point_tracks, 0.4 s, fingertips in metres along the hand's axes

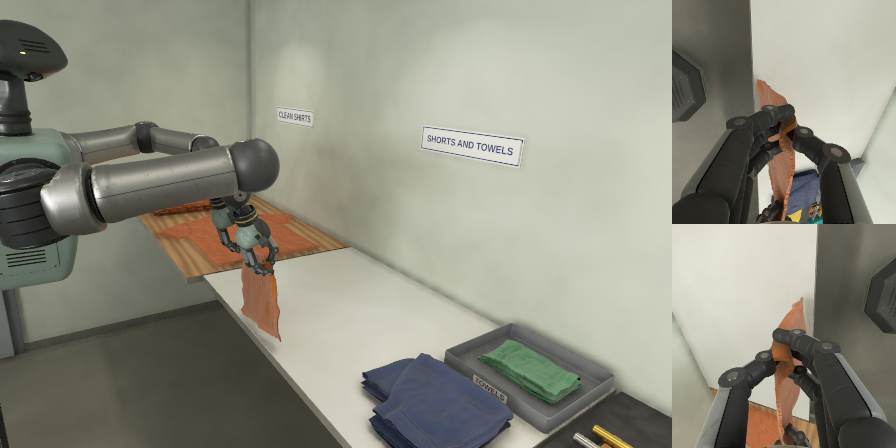R -190 118 1184, 25 85 46, -79 45 -42, 2, tips 0 -8 145, 23 -3 144, 0 12 149, -23 -1 145. L -294 69 1331, 24 85 47, 80 -45 40, 0, tips 0 9 145, 23 2 144, 0 -9 148, -23 0 145. Base. Camera 722, 5 -95 -30
0: (250.3, 229.2, 1.128)
1: (268.6, 264.5, 1.188)
2: (261.6, 268.5, 1.179)
3 thumb: (0.000, -0.008, 0.145)
4 index: (0.023, -0.003, 0.144)
5 middle: (0.000, 0.012, 0.149)
6 ring: (-0.023, -0.001, 0.145)
10: (224.8, 211.6, 1.275)
11: (242.0, 243.8, 1.335)
12: (236.1, 246.9, 1.327)
13 thumb: (0.000, 0.009, 0.145)
14 index: (0.023, 0.002, 0.144)
15 middle: (0.000, -0.009, 0.148)
16 ring: (-0.023, 0.000, 0.145)
base: (0.000, 0.000, 0.000)

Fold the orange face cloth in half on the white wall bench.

0: (250.3, 229.2, 1.128)
1: (268.3, 264.7, 1.188)
2: (262.0, 268.3, 1.179)
3 thumb: (0.000, 0.004, 0.140)
5 middle: (0.000, 0.000, 0.144)
6 ring: (-0.023, -0.003, 0.145)
10: (224.8, 211.6, 1.275)
11: (242.0, 243.8, 1.336)
12: (236.1, 246.9, 1.327)
13 thumb: (0.000, -0.002, 0.141)
15 middle: (0.000, 0.001, 0.144)
16 ring: (-0.023, 0.000, 0.144)
